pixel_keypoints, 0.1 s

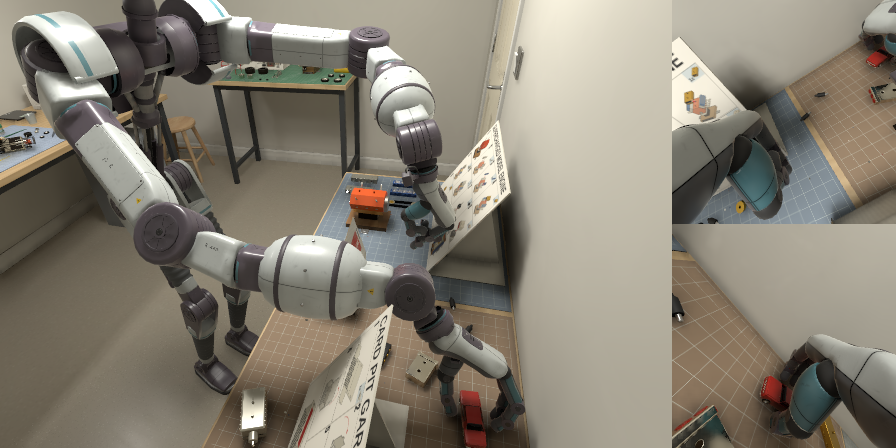R 245 330 687, 1 97 22, 95 6 -31, 54, tips 20 20 153, 30 94 154, 6 95 154. L 192 44 944, -37 70 61, -90 -42 -6, 0, tips 30 -54 100, 26 -59 153, 8 -54 93. Base. Camera 702, -4 -81 -58

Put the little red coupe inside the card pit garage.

R641686501616772499657783502t501504500i500497500m500496500 L604472500t500499500i500499500m500500500 B500500500
